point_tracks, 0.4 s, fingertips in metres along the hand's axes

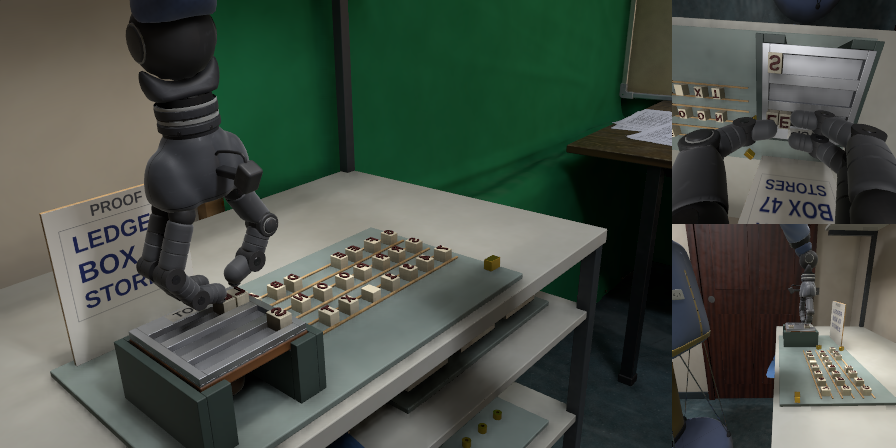R -123 69 686, 9 90 42, -69 37 -63, 14, tips 0 -20 159, 15 17 160, -15 17 160. Base. Camera 421, -5 -93 -37
0: (200.4, 183.6, 0.636)
1: (233.1, 280.7, 0.697)
2: (208.0, 294.2, 0.676)
3 thumb: (0.000, -0.020, 0.159)
4 index: (0.015, 0.017, 0.160)
5 middle: (-0.015, 0.017, 0.160)
base: (0.000, 0.000, 0.000)

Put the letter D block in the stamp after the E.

0: (221.6, 165.4, 0.670)
1: (248.3, 257.4, 0.738)
2: (224.8, 274.4, 0.705)
3 thumb: (0.000, -0.024, 0.159)
4 index: (0.015, 0.022, 0.160)
5 middle: (-0.015, 0.022, 0.160)
